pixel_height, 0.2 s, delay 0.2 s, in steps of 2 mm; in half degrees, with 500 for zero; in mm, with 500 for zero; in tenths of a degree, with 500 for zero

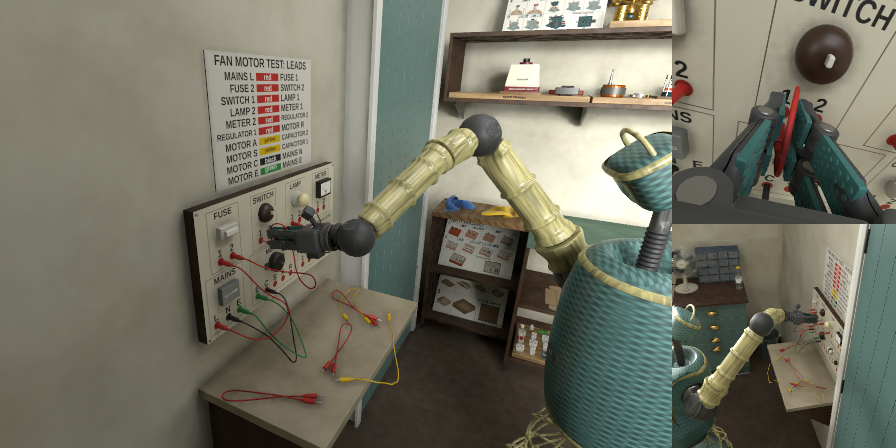R -144 387 945, -86 21 47, 49 2 87, 10. Base. Camera 1500, 1 34 94, 100 -2 0

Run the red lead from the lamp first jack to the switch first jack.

R273236557500501499490 B500500500
